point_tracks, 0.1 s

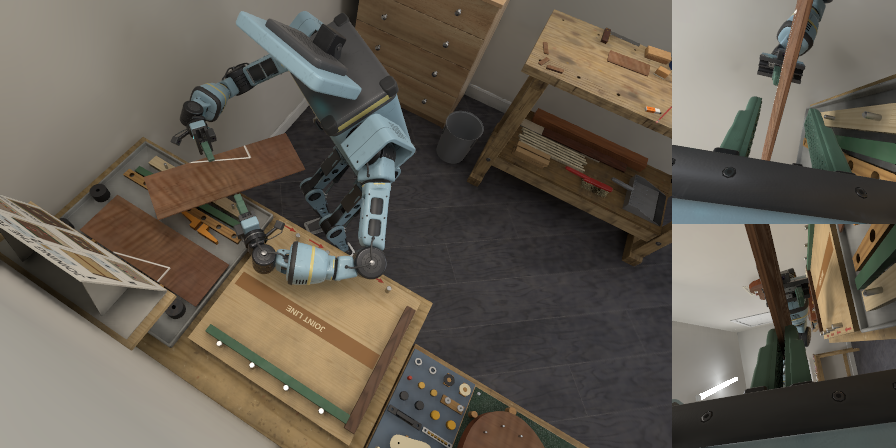R -409 -212 1319, 44 81 -38, -9 47 88, 5. L -300 -66 1252, -44 -81 39, -9 47 88, 44. Base. Camera 1267, 9 -47 -88
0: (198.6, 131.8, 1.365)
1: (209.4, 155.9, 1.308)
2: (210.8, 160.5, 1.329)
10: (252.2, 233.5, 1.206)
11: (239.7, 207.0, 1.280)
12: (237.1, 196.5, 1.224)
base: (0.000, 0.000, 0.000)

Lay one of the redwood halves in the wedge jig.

0: (198.6, 131.8, 1.365)
1: (209.6, 156.2, 1.309)
2: (210.7, 160.0, 1.327)
10: (249.3, 226.4, 1.216)
11: (236.9, 200.5, 1.291)
12: (234.3, 189.8, 1.235)
